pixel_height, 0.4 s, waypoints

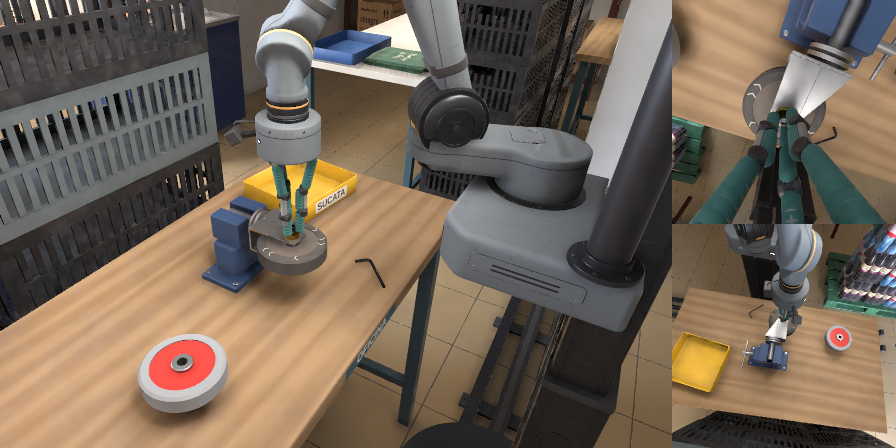R -66 479 718, 0 100 0, -55 0 84, 12. Base. Camera 649, 1 55 83, 100 -2 0

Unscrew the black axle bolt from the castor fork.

R290223171500438500494 B500500500
